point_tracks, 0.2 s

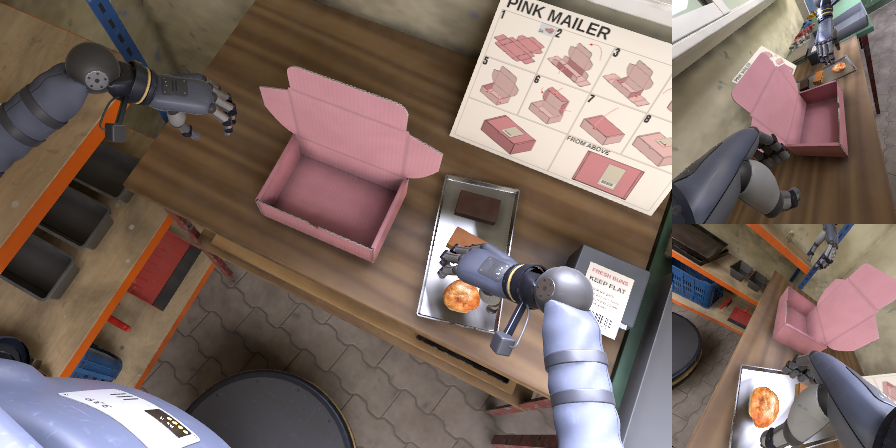R 228 113 910, 5 37 93, -74 -61 29, 84, tips 15 -3 124, 21 96 125, 4 96 125, -13 97 121, -28 97 106. L -223 -166 935, 14 36 92, -98 21 6, 41, tips 15 -19 124, 21 -75 125, 4 -76 126, -12 -75 121, -27 -78 110. Base. Camera 981, -6 -37 -93
0: (480.3, 267.9, 0.799)
1: (491.2, 308.0, 0.895)
2: (442.3, 269.2, 0.926)
3: (0.015, -0.003, 0.124)
4: (0.021, 0.096, 0.125)
5: (0.004, 0.096, 0.125)
6: (-0.013, 0.097, 0.121)
7: (-0.028, 0.097, 0.106)
10: (182.1, 90.1, 0.824)
11: (192.8, 133.7, 0.937)
12: (226.0, 126.2, 0.933)
13: (0.015, -0.019, 0.124)
14: (0.021, -0.075, 0.125)
15: (0.004, -0.076, 0.126)
16: (-0.012, -0.075, 0.121)
17: (-0.027, -0.078, 0.110)
base: (0.000, 0.000, 0.000)

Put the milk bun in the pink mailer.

0: (475.9, 273.9, 0.830)
1: (487.3, 312.1, 0.926)
2: (439.9, 274.5, 0.956)
4: (0.021, 0.095, 0.126)
5: (0.004, 0.097, 0.125)
10: (182.2, 90.0, 0.824)
11: (192.9, 133.6, 0.937)
12: (226.1, 126.1, 0.933)
13: (0.015, -0.020, 0.124)
14: (0.021, -0.075, 0.126)
15: (0.004, -0.075, 0.126)
16: (-0.012, -0.074, 0.121)
